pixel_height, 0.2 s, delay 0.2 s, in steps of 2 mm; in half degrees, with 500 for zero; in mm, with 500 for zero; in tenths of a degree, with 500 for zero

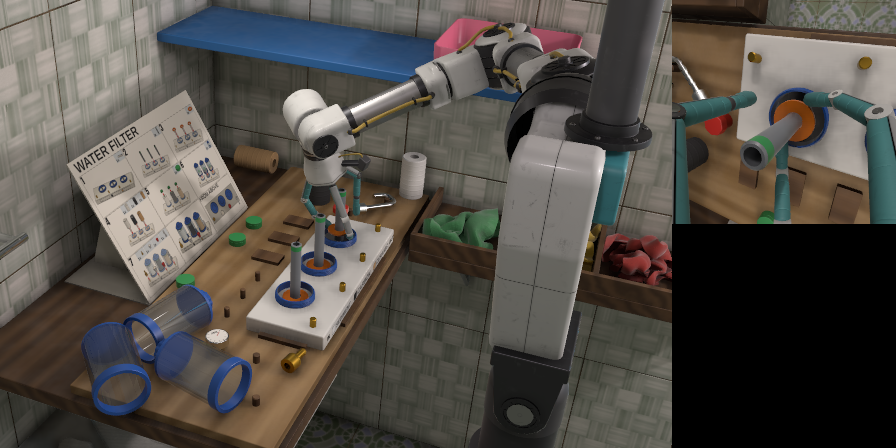R 53 839 1465, 27 92 27, -63 38 -67, 57, tips 0 -40 200, 29 14 201, -29 14 201. Base. Camera 1702, 2 50 87, 100 -5 0

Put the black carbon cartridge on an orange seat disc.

R343195464499499500516t500491500i509506499m491507499
